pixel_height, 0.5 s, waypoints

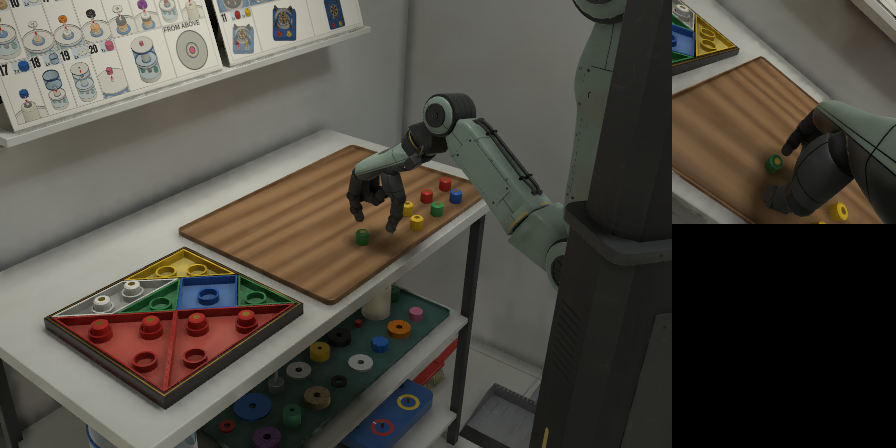R 80 649 1212, -1 100 -1, -82 -1 58, 31, tips 20 22 149, 20 91 150, 8 53 89, -14 48 80. Base. Camera 718, 0 48 88, 100 -1 0

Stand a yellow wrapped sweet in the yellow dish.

R416203060500500499501t500499500i500500500m500500500r500501499 B500500500
